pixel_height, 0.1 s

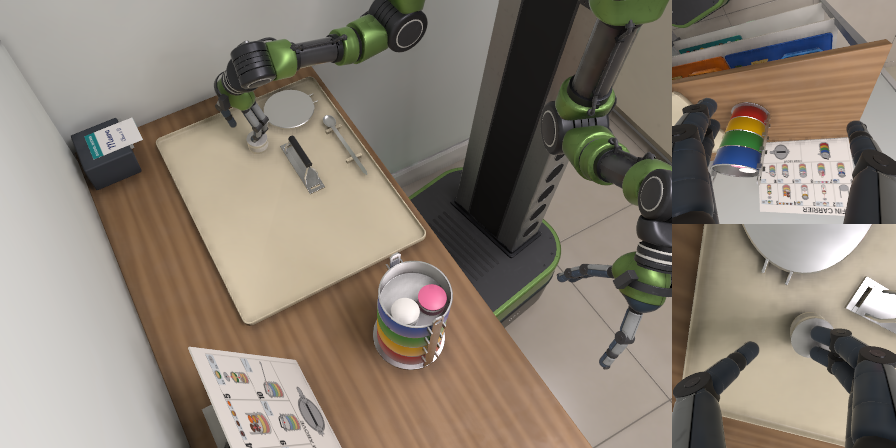R -255 1086 948, 1 100 -1, 85 -1 -53, 52, tips 0 -34 145, 12 35 147, -12 34 147. L 364 937 404, -41 91 -8, 19 0 -98, 126, tips 0 75 145, 12 -74 147, -12 -74 147. Base. Camera 1139, -3 85 53, 100 4 0

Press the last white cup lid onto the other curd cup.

R249127061501500501498t500500500i500498500m500500500 L587315204500500500500 B500500500
